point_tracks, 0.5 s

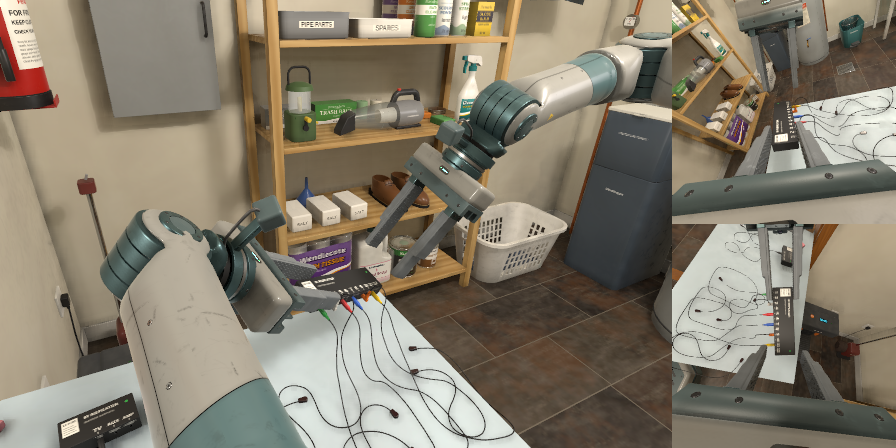R 80 46 655, -58 76 29, -47 -60 65, 62. L -26 86 584, 50 21 84, 60 62 -51, 44. Camera 1293, 2 -89 -45
0: (437.2, 191.9, 0.620)
1: (402.2, 271.1, 0.628)
2: (372.5, 236.5, 0.681)
10: (260.1, 276.1, 0.483)
11: (330.3, 302.0, 0.568)
12: (303.3, 269.4, 0.601)

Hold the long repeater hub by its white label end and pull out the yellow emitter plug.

0: (439.4, 199.0, 0.593)
1: (389.7, 274.7, 0.603)
2: (390.1, 248.3, 0.678)
10: (259.4, 276.4, 0.483)
11: (327.6, 299.4, 0.571)
12: (304.8, 271.9, 0.598)
